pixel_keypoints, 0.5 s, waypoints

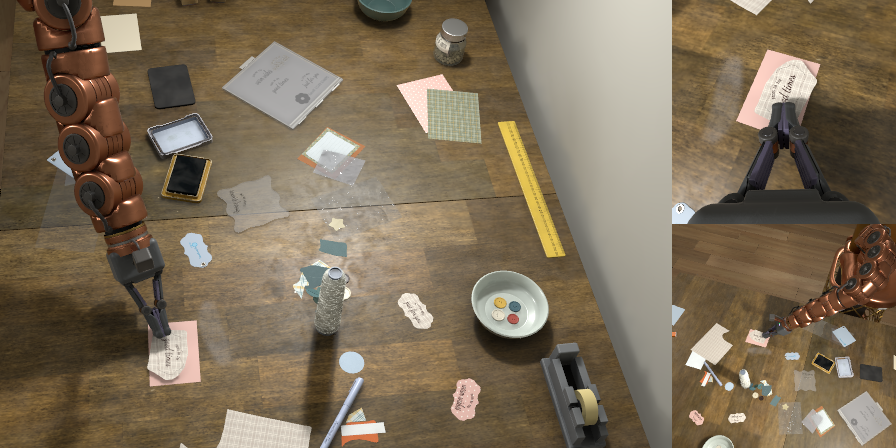R -266 156 1370, 30 94 18, -87 35 -35, 0. Camera 1234, 9 -59 -80

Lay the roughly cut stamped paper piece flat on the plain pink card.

R297537493330643493317651493
